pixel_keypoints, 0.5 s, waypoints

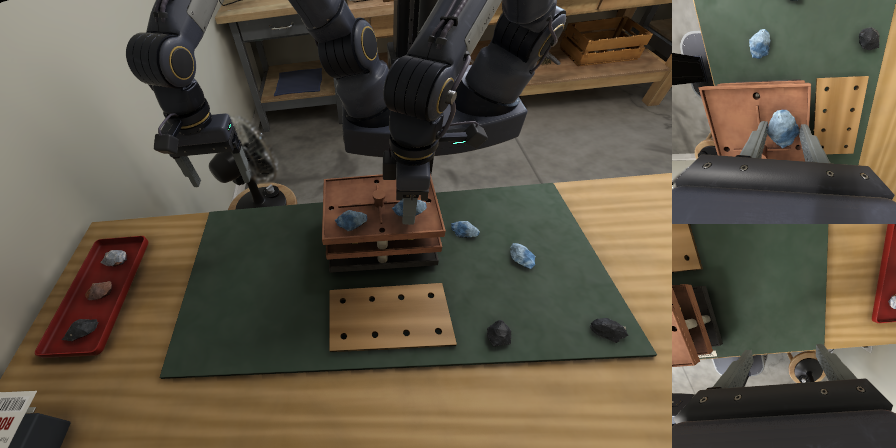R -222 -90 651, 11 63 77, -99 8 8, 90. L 129 -32 603, 11 63 77, -12 78 -62, 46. Base. Camera 615, -11 -63 -77

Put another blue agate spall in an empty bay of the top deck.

R358349500 L573408531570508520570458533 B500500500
